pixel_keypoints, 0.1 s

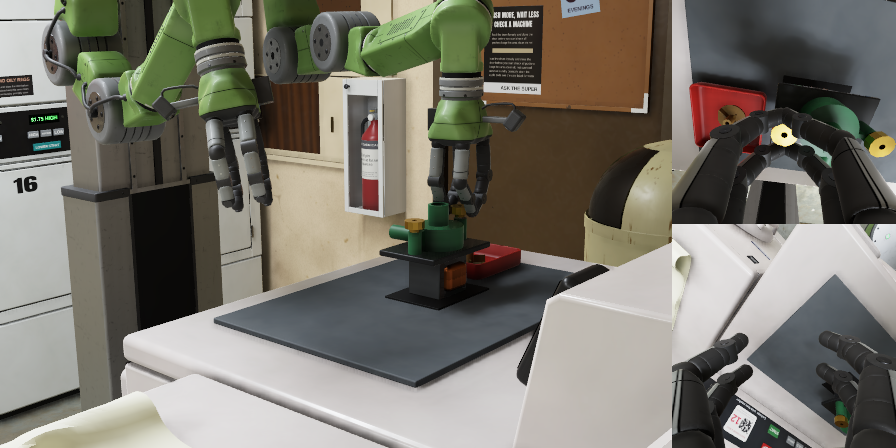R -106 -35 1079, 20 98 -3, 2 3 100, 68, tips 18 -42 147, 18 42 147, -18 42 146, -18 -42 147. L 173 -25 1262, 2 98 22, -57 19 -80, 0, tips 19 2 145, 18 -4 145, -18 -2 145, -18 4 146. Base. Camera 378, -2 -98 -22

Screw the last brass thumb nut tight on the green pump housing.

R392309500407452498415459502t500499500m500501500r500499500 L623343500617472503628470497t499492496i500513493m500512493r500486493 B500500500
